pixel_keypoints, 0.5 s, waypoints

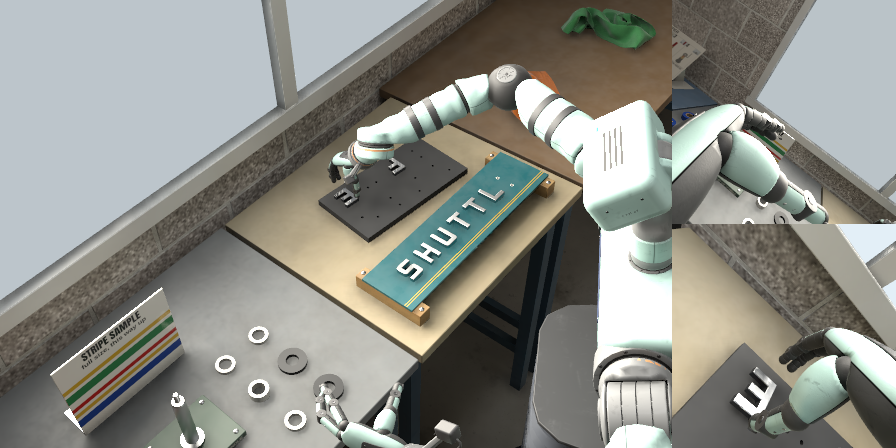R 22 -87 1800, 8 69 72, -65 -51 56, 60, tips 12 3 105, 18 76 106, 4 75 105. L 33 224 1065, -3 -60 80, 100 -5 0, 81, tips 13 10 103, 18 -89 104, 3 -89 105. Base. Camera 1292, -7 -69 -72

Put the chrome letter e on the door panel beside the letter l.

R506394511521467510496440511t500501500i500500500m500498500 L529856500 B500500500
